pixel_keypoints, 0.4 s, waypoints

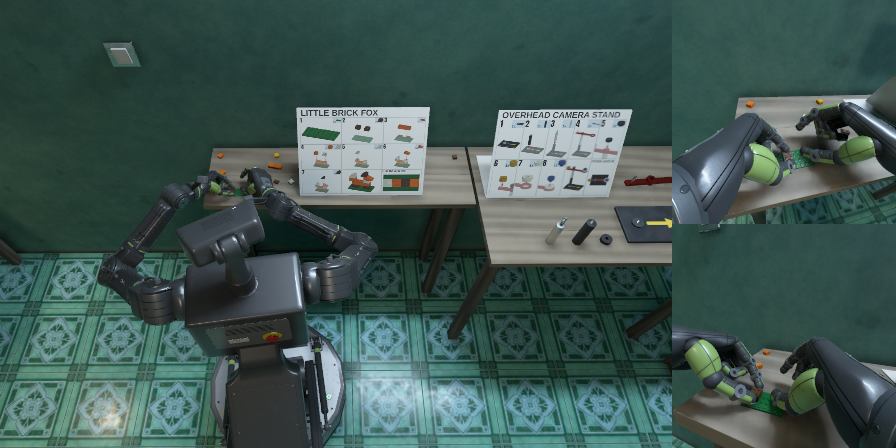R -320 -143 1647, -69 6 72, 0 -100 9, 16, tips 15 25 124, 15 68 125, 6 43 74, -10 40 66, -22 39 60. L -360 -118 1640, 67 32 67, 11 85 -51, 4, tips 16 -34 124, 16 -61 126, 7 -45 64, -10 -43 58, -21 -41 52. Base. Camera 2108, 0 -55 -84

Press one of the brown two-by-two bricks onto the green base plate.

R427431501407447501407428502t494491501i500500500m500500500r500500500l501500500 L365428501395451503395445499t501495499i501507498m500500500r500500499l500500500 B500500500
